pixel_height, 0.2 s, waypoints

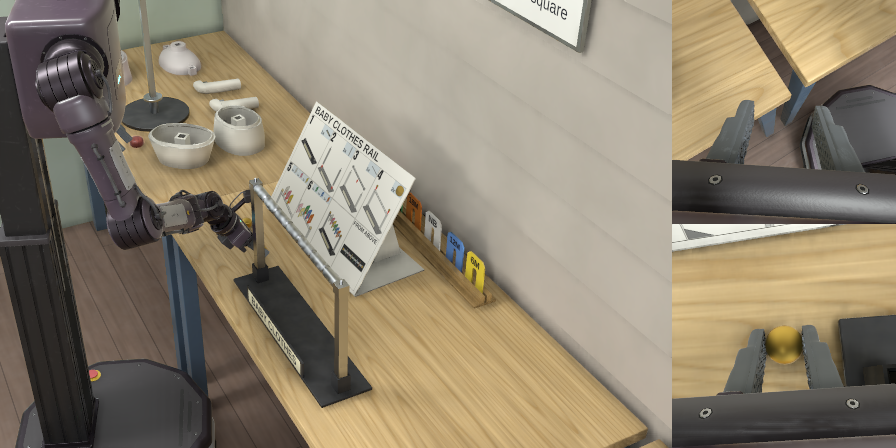R -183 1394 1939, 56 77 29, 46 0 -89, 28. L -556 1255 2218, 63 77 -10, -15 0 -99, 46. Base. Camera 1430, 0 56 83, 100 0 0

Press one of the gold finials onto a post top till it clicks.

R249243062501500500472 L122142175 B500500500
